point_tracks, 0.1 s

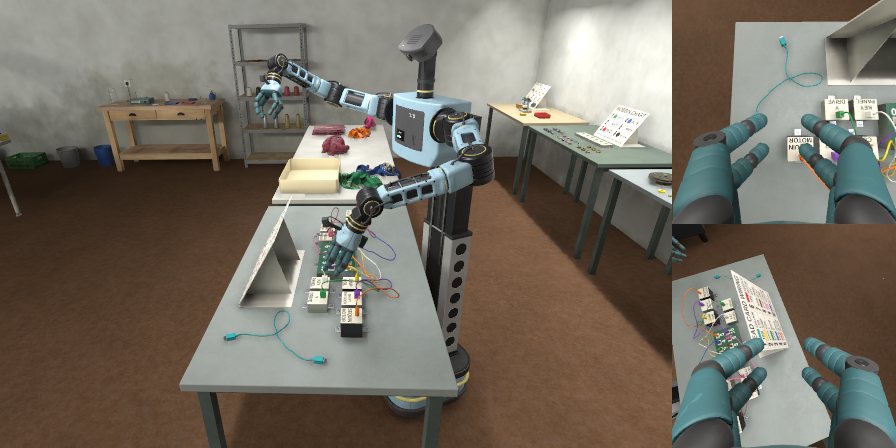R -285 -451 1664, -20 97 -12, -92 -14 35, 40, tips 19 -28 131, 19 28 131, -19 28 131, -19 -28 131. L -10 118 1181, -45 79 41, 6 -43 90, 34, tips 19 25 131, 19 -25 131, -19 -25 131, -19 25 131. Base. Camera 888, -2 -90 -43
0: (271.6, 85.1, 1.678)
1: (271.7, 112.8, 1.653)
2: (259.0, 112.2, 1.674)
3: (0.019, -0.028, 0.131)
4: (0.019, 0.028, 0.131)
5: (-0.019, 0.028, 0.131)
6: (-0.019, -0.028, 0.131)
10: (351.0, 231.0, 1.132)
11: (332.3, 258.8, 1.205)
12: (331.0, 268.5, 1.156)
13: (0.019, 0.025, 0.131)
14: (0.019, -0.025, 0.131)
15: (-0.019, -0.025, 0.131)
16: (-0.019, 0.025, 0.131)
base: (0.000, 0.000, 0.000)

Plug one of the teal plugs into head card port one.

0: (271.5, 85.2, 1.680)
1: (271.7, 112.9, 1.655)
2: (258.9, 112.2, 1.676)
10: (350.8, 230.7, 1.133)
11: (332.1, 258.6, 1.206)
12: (330.8, 268.1, 1.157)
16: (-0.019, 0.024, 0.131)
base: (0.002, 0.004, -0.009)
